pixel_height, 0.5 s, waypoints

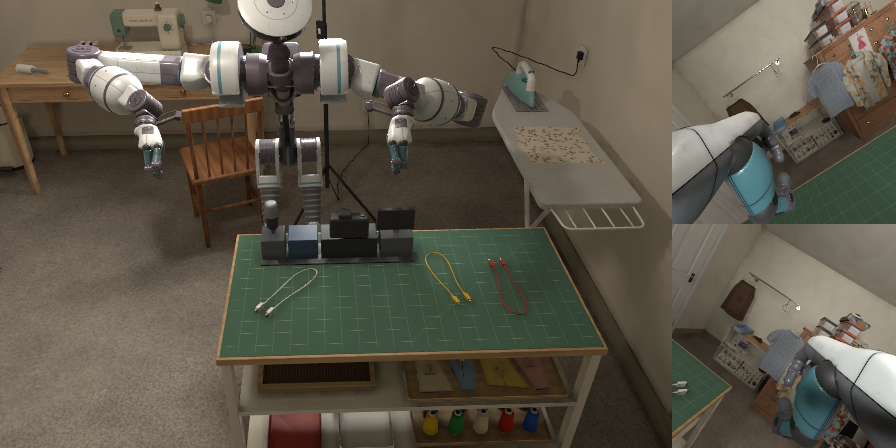R -536 951 1573, 9 89 -46, 18 -47 -87, 10, tips 24 37 133, 26 79 135, 9 55 93. L 168 924 1549, -1 93 -36, 1 36 93, 9, tips 24 -37 133, 26 -79 135, 8 -54 93. Base. Camera 1319, 0 58 81, 100 1 0

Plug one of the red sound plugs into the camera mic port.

R158178368500500500499t500500500i500499500m500500500 L396173395500500500501t500500500i500500499m500500500 B507582503
